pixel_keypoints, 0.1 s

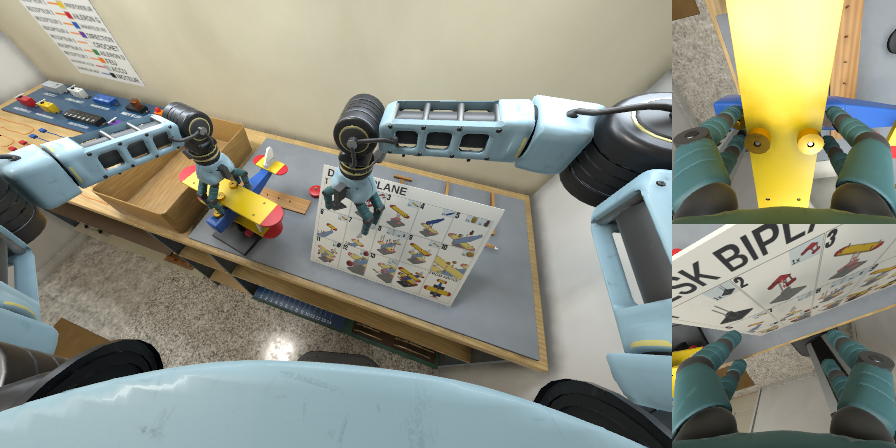R 35 -27 538, 0 54 84, 76 55 -35, 88, tips 18 -52 131, 19 52 131, -19 52 131, -19 -52 131. L -298 -82 660, -1 54 84, 51 -72 47, 87, tips 19 52 131, 19 -52 131, -19 -52 131, -19 52 131. Base. Head 5 57. Camera 692, 0 -54 -84

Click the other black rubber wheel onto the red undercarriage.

R518425500498463498533499502t500500500i500499500m500500500r500500500 L368392451404425463373468454t500500500i500500500m500499500r500501500 B500500500
